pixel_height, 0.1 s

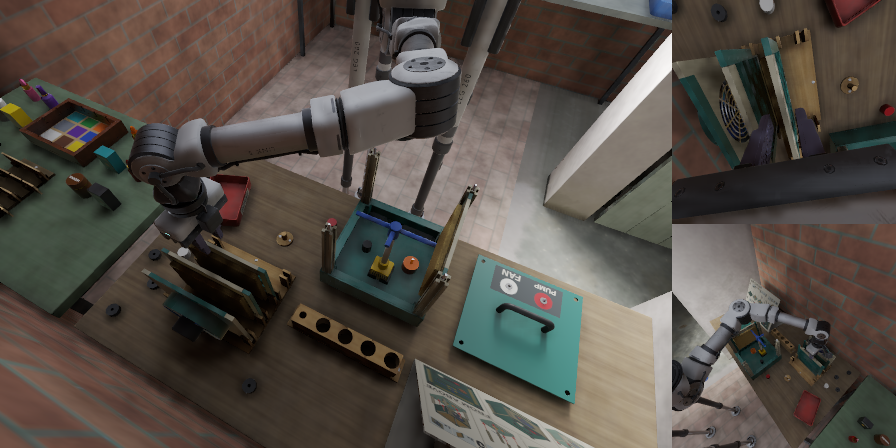R -223 546 313, 0 100 0, 45 0 90, 28. Base. Camera 748, 3 84 54, 100 -3 0

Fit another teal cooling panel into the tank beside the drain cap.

R213246176 B500500500
